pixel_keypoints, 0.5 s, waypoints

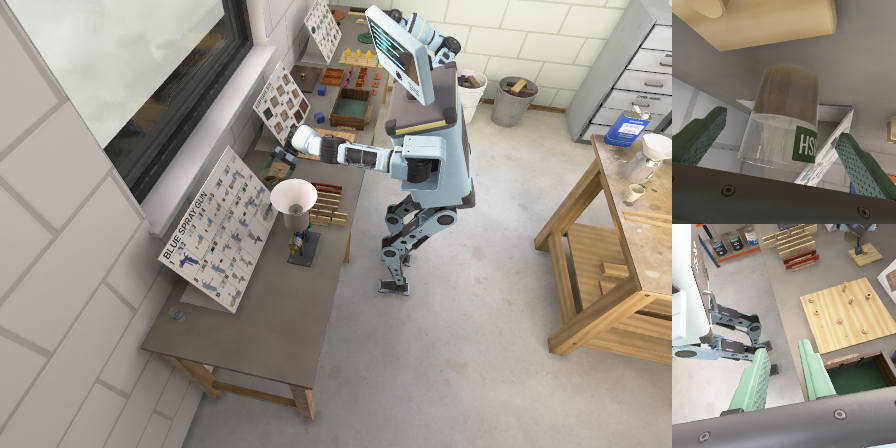R 213 -751 1724, -24 97 11, -95 -25 18, 30. L -282 -225 1689, -53 84 11, 75 53 -40, 110. Base. Camera 2079, 1 -61 -79

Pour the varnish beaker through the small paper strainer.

R550222500 L447404504443448504425428504 B500500500
